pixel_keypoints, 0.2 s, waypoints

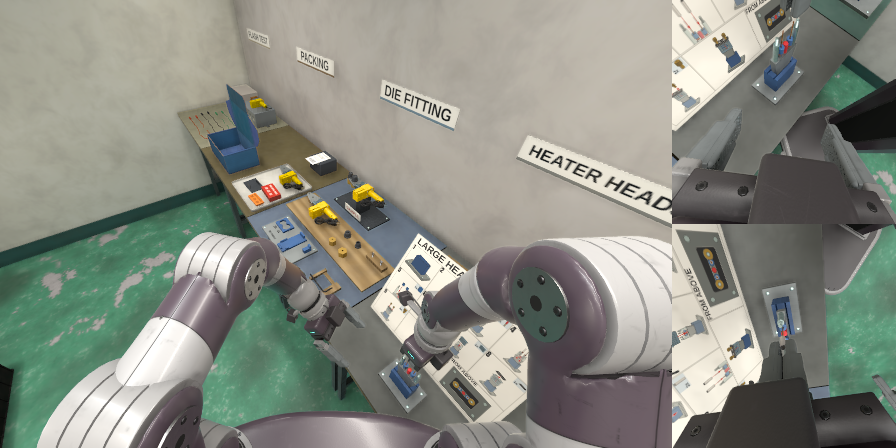R 180 304 611, -1 72 70, -83 39 -41, 5. L 36 288 674, 63 73 28, -43 62 -66, 94. Base. Camera 824, 0 -73 -69

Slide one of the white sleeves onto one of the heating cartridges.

R591669510583697511573710507 L482627500 B500500500
